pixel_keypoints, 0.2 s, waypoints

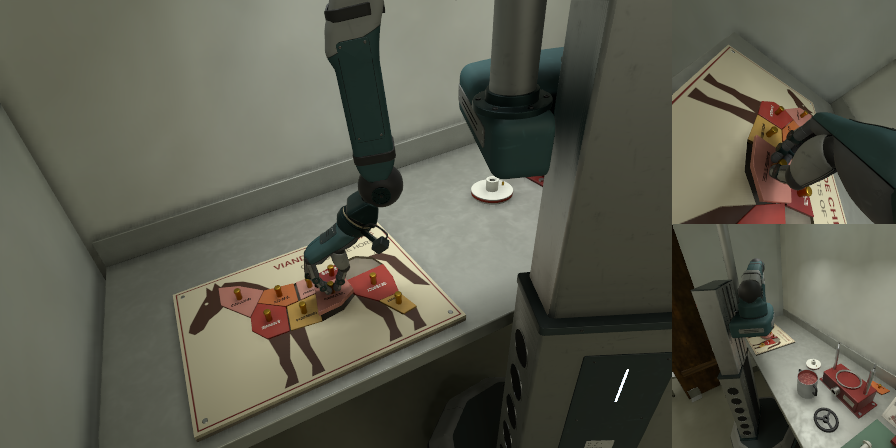R -10 120 856, 14 81 57, -99 9 11, 4, tips 15 36 124, 23 52 124, 7 58 125. Base. Camera 637, -14 -81 -57

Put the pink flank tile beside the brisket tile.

R484524492499591500490594498t499504499i499499500m500496499 B500500500
